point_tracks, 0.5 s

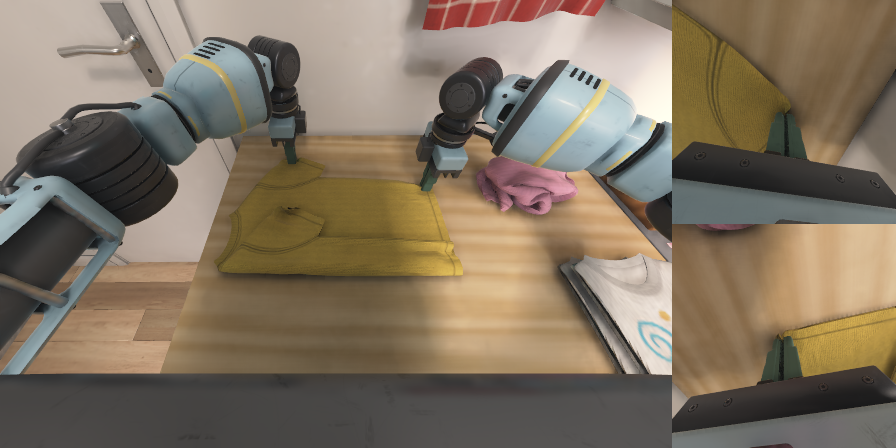R 203 -90 541, -1 56 83, 0 83 -56, 3. L -109 -164 593, 0 57 82, 0 -82 57, 2. Base. Head 0 55. Camera 406, 0 -57 -82
0: (446.4, 137.5, 0.442)
1: (424.3, 179.6, 0.547)
2: (426.4, 186.9, 0.534)
10: (282.0, 109.9, 0.495)
11: (291.2, 153.6, 0.600)
12: (290.3, 159.5, 0.587)
base: (0.000, 0.000, 0.000)
head: (0.000, 0.961)

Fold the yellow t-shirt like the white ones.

0: (451.1, 137.2, 0.424)
1: (426.7, 177.5, 0.534)
2: (428.4, 184.6, 0.524)
10: (277.8, 97.5, 0.457)
11: (288.6, 144.1, 0.565)
12: (287.6, 151.2, 0.553)
